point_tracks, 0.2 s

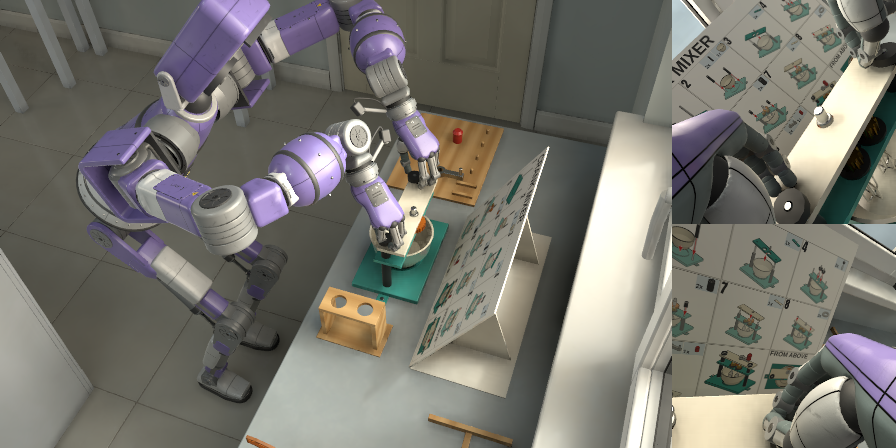R 106 25 1466, 10 64 76, 51 62 -60, 0, tips 25 48 118, 23 54 124, 7 64 125, -10 43 57. L 171 -104 1572, 9 66 74, -60 -56 57, 36, tips 15 -21 124, 24 -72 125, 6 -72 125, -10 -41 66. Base. Camera 1287, -8 -66 -75
0: (385.6, 194.8, 1.375)
1: (385.7, 232.2, 1.472)
2: (391.3, 238.6, 1.460)
3: (0.025, 0.048, 0.118)
4: (0.023, 0.054, 0.124)
5: (0.007, 0.064, 0.125)
6: (-0.010, 0.043, 0.057)
10: (414.6, 132.1, 1.483)
11: (406.5, 167.7, 1.588)
12: (423.8, 181.3, 1.557)
13: (0.015, -0.021, 0.124)
14: (0.024, -0.072, 0.125)
15: (0.006, -0.072, 0.125)
16: (-0.010, -0.041, 0.066)
base: (0.000, 0.000, 0.000)

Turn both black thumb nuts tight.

0: (382.4, 196.1, 1.376)
1: (383.8, 233.5, 1.473)
2: (385.0, 241.1, 1.460)
3: (0.018, 0.056, 0.115)
4: (0.021, 0.046, 0.121)
5: (0.005, 0.049, 0.119)
6: (-0.010, 0.043, 0.056)
10: (413.8, 131.9, 1.482)
11: (405.8, 167.6, 1.587)
12: (423.1, 181.2, 1.556)
13: (0.014, -0.022, 0.124)
